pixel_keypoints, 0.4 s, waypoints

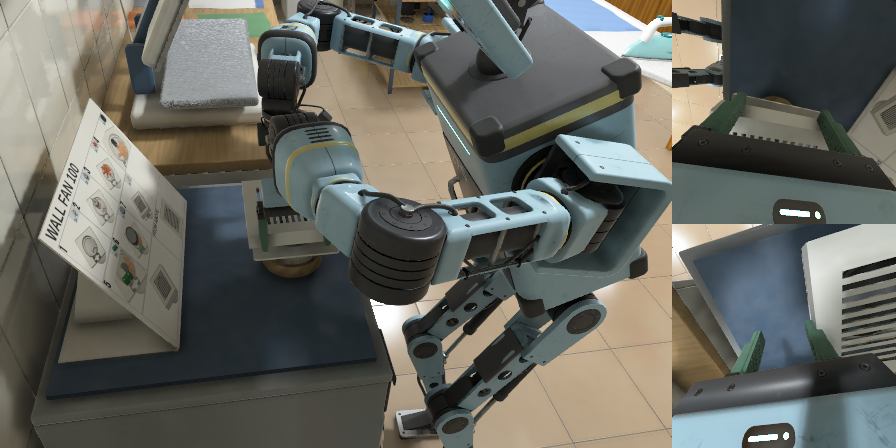R -112 -104 1152, -4 77 64, 18 63 -75, 57. L -70 29 987, -4 78 62, -98 9 -18, 100. Base. Camera 1630, 4 -78 -62

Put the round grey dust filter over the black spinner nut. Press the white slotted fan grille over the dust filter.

R447355506446416506450449501 L461446512429532513493523511 B500500500
